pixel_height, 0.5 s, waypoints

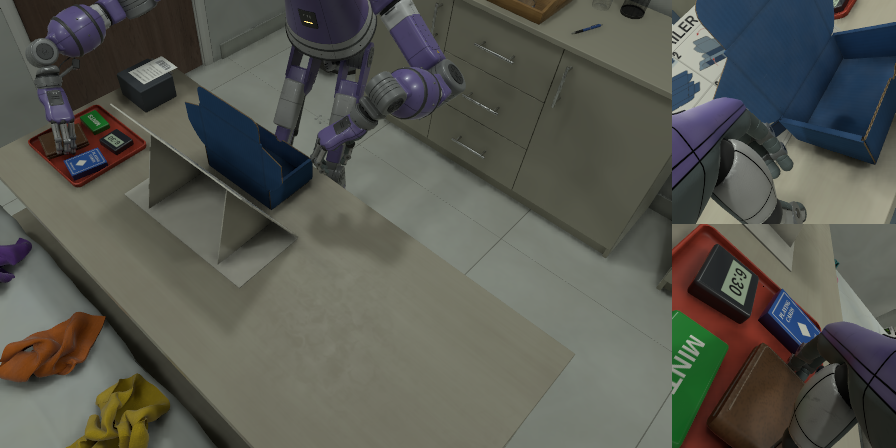R -697 1101 1188, -21 97 -14, 54 0 -84, 86, tips 16 -3 125, 21 98 126, 4 97 125, -13 96 122. L 21 984 1001, 0 100 -1, 97 0 22, 32, tips 15 -23 124, 21 -70 125, 4 -71 125, -13 -71 122. Base. Camera 1121, 2 77 64, 100 -3 0

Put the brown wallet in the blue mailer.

R058124069500500500485t498520501i500493501m500492500r500495501 L333161138500500500501t500500500i500500500m500500500r500500500 B500500500
